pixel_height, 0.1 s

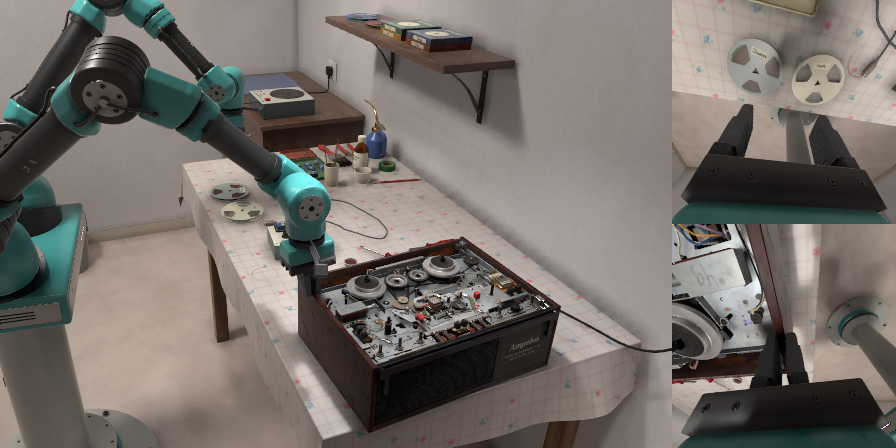R -37 667 1011, 6 100 0, -89 5 -45, 9. L -294 637 1717, 0 100 0, 39 0 -92, 70. Camera 825, 1 46 89, 100 -2 0

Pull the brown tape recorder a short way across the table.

R309285158500500500491 L232145187
